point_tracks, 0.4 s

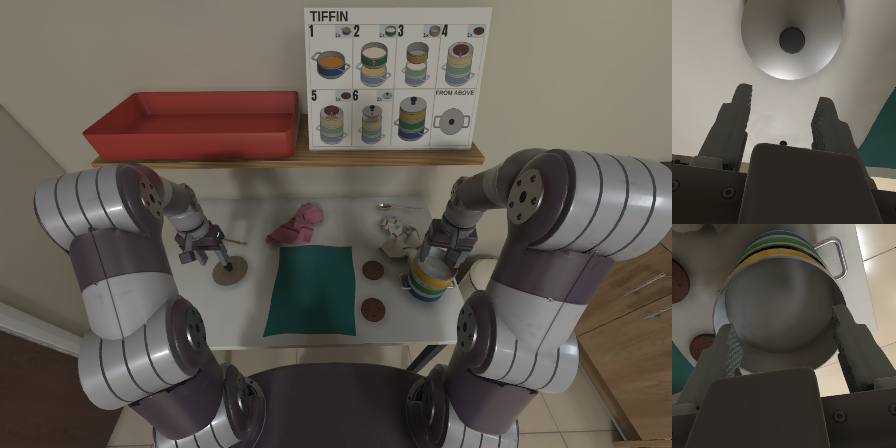R 272 90 657, 2 67 74, 98 15 -16, 74. L -343 100 706, 0 68 74, 100 0 0, 50. Base. Head 0 48. Camera 708, 0 -67 -74
0: (453.7, 227.5, 0.568)
1: (420.1, 254.4, 0.665)
2: (457.3, 260.4, 0.650)
10: (195.7, 230.6, 0.618)
11: (225.7, 258.3, 0.706)
12: (201.0, 258.4, 0.707)
base: (0.000, 0.000, 0.000)
head: (-0.001, 0.838)

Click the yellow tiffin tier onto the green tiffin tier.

0: (451.3, 230.7, 0.574)
1: (418.4, 257.0, 0.671)
2: (455.3, 263.0, 0.656)
10: (195.9, 230.6, 0.618)
11: (225.9, 258.3, 0.707)
12: (201.1, 258.4, 0.707)
